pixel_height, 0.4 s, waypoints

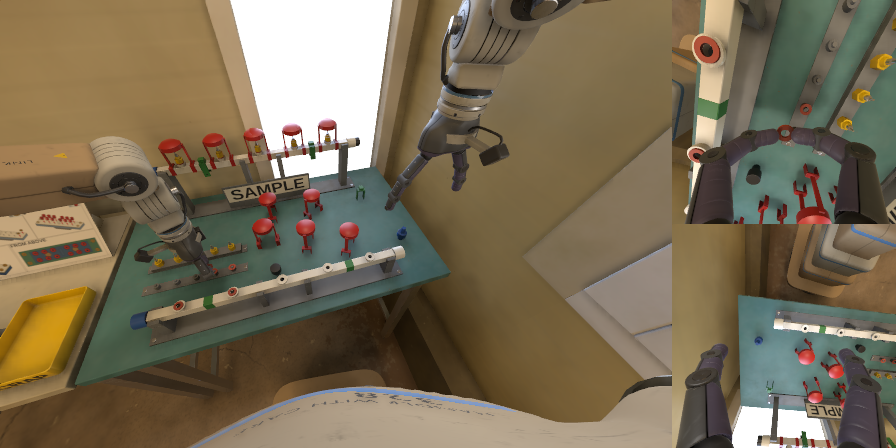R 166 276 316, 0 100 0, -93 0 -36, 126, tips 0 -74 146, 0 74 147. L -323 503 290, 0 100 0, -62 0 79, 12, tips 0 16 130, 0 -13 131. Base. Camera 588, 0 75 66, 100 0 0

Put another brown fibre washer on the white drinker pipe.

R425193311500500500500i500500500 L262268131500535500488t500494497i500509495 B500500500
